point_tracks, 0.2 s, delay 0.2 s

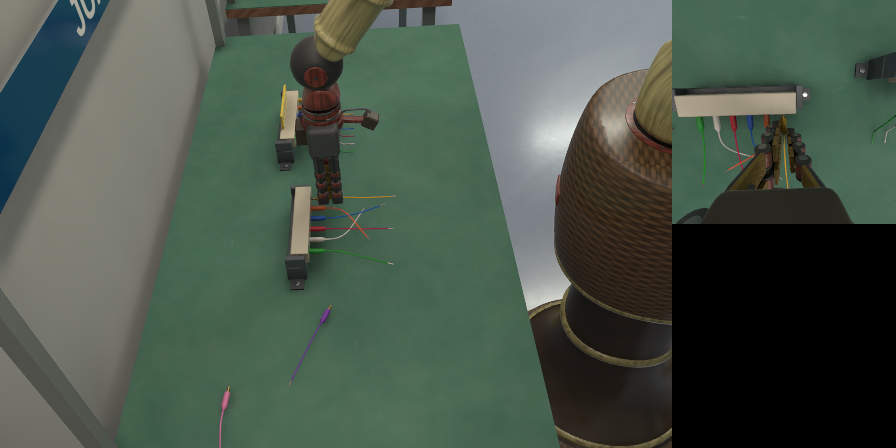R -11 -59 1181, 7 68 73, -1 -73 68, 8. Base. Camera 879, -7 -68 -73
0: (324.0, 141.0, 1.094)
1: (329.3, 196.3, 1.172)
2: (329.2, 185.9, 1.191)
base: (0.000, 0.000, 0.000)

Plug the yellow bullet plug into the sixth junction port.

0: (318.0, 140.3, 1.093)
1: (323.5, 194.2, 1.174)
2: (323.6, 186.7, 1.187)
